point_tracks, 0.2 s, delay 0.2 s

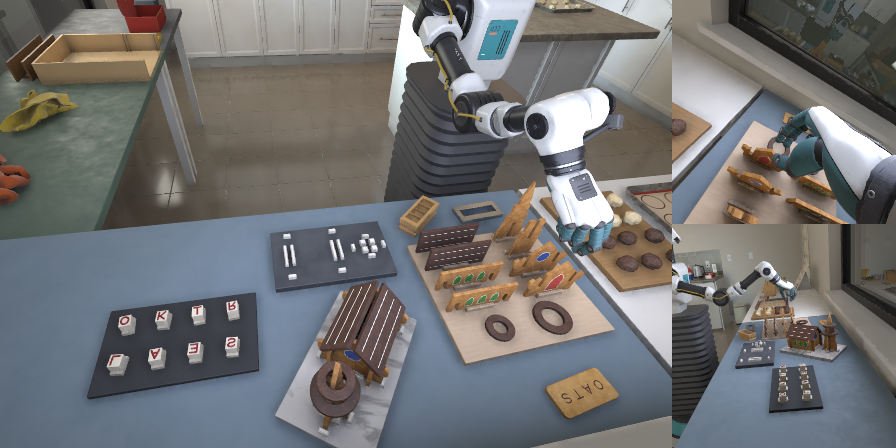R 435 27 656, 19 68 71, 26 66 -70, 16, tips 15 32 125, 24 62 125, 6 63 126, -10 40 66, -22 39 60. Base. Camera 624, 4 -71 -70
0: (595.8, 188.7, 0.571)
1: (567.4, 231.3, 0.669)
2: (581.7, 245.0, 0.643)
3: (0.015, 0.032, 0.125)
4: (0.024, 0.062, 0.125)
5: (0.006, 0.063, 0.126)
6: (-0.010, 0.040, 0.066)
7: (-0.022, 0.039, 0.060)
base: (0.000, 0.000, 0.000)

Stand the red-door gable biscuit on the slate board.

0: (598.9, 208.4, 0.581)
1: (568.5, 246.2, 0.680)
2: (582.0, 260.8, 0.656)
7: (-0.021, 0.039, 0.059)
